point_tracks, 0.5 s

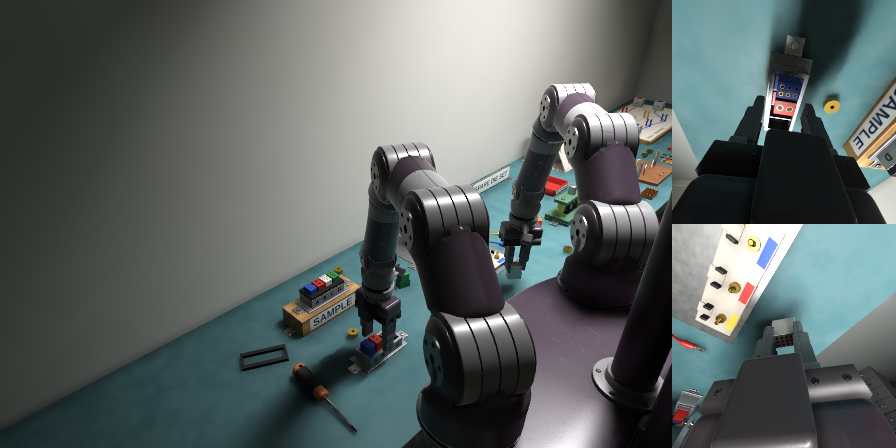R 483 108 1281, 4 87 50, 100 -2 -4, 27. L 95 257 1083, 4 87 50, -66 -35 66, 54. Base. Camera 817, -4 -87 -50
0: (520.9, 224.6, 1.221)
1: (505.2, 263.3, 1.282)
2: (522.8, 263.0, 1.280)
10: (376.8, 294.1, 1.023)
11: (365.1, 327.8, 1.107)
12: (388.5, 344.2, 1.059)
base: (0.000, 0.000, 0.000)

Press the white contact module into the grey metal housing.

0: (502.0, 207.8, 1.147)
1: (488.2, 249.1, 1.210)
2: (503.5, 250.3, 1.202)
10: (348.0, 277.8, 0.974)
11: (339.6, 313.3, 1.061)
12: (359.5, 331.8, 1.007)
